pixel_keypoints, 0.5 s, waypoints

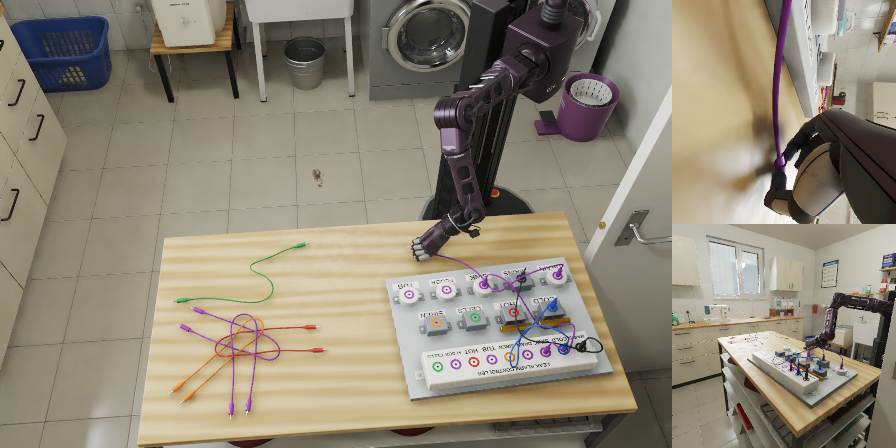R 225 72 1732, -61 19 77, -45 72 -54, 6, tips 15 26 90, 15 52 91, 5 36 62, -8 34 54, -18 33 49. Base. Camera 1427, -3 -61 -79

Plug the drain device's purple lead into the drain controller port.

R610518487580523489576536487t500496501i499505501m500500500r500500500l500500500 B500500500
